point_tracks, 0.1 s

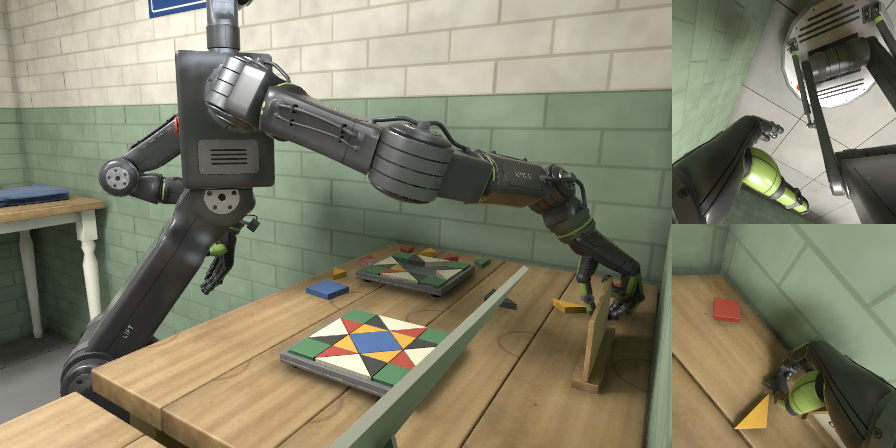R 444 139 790, 0 98 21, 95 7 -29, 18, tips 15 30 124, 24 62 125, 6 64 126, -10 40 64, -21 39 57. L -355 128 1218, -78 54 -33, -28 -76 -58, 96, tips 15 12 123, 21 -106 124, 4 -106 125, -13 -107 122, -28 -104 102. Base. Camera 1135, 0 -98 -21
0: (611.8, 236.5, 0.765)
1: (590.2, 305.7, 0.795)
2: (615.6, 308.3, 0.784)
3: (0.015, 0.030, 0.124)
4: (0.024, 0.062, 0.125)
5: (0.006, 0.064, 0.126)
6: (-0.010, 0.040, 0.064)
7: (-0.021, 0.039, 0.057)
10: (235.8, 247.2, 1.258)
11: (185.6, 256.8, 1.185)
12: (206.2, 288.7, 1.252)
13: (0.015, 0.012, 0.123)
14: (0.021, -0.106, 0.124)
15: (0.004, -0.106, 0.125)
16: (-0.013, -0.107, 0.122)
17: (-0.028, -0.104, 0.102)
base: (0.000, 0.000, 0.000)

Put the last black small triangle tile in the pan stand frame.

0: (612.0, 231.6, 0.763)
1: (595.2, 301.6, 0.792)
2: (610.8, 303.2, 0.785)
3: (0.016, 0.039, 0.123)
4: (0.023, 0.057, 0.125)
5: (0.006, 0.058, 0.124)
6: (-0.010, 0.040, 0.061)
7: (-0.020, 0.040, 0.055)
